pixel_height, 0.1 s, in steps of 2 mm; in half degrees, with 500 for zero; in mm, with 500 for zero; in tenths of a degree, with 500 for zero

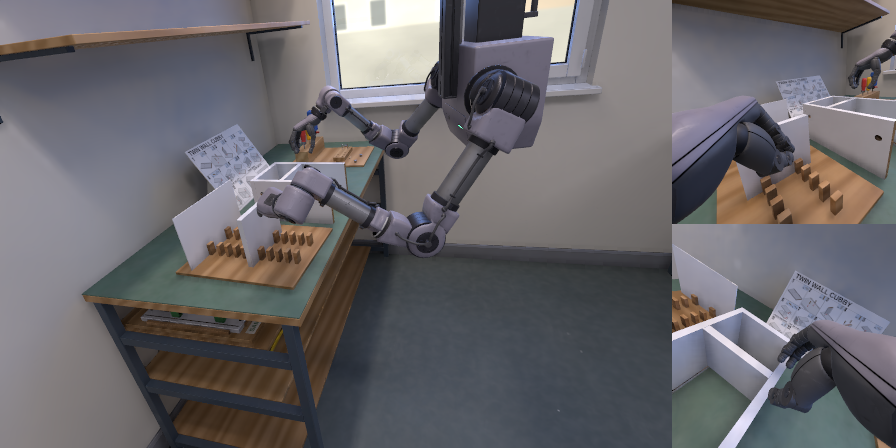R -172 407 1399, -10 97 -23, -99 -7 11, 39, tips 15 20 124, 23 74 125, 5 74 125, -13 74 121, -34 75 110. L -198 440 943, 3 75 66, 76 42 -50, 0, tips 14 -38 123, 20 -48 125, 5 -50 124, -11 -51 122, -37 -88 109. Base. Camera 1417, -5 47 88, 99 11 0

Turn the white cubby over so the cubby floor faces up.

R295156500502503498499t501500500i500500500m500500500r500500500l500500500 L283209489t501496499i500497500m500501500r500500500l500500500 B500500500
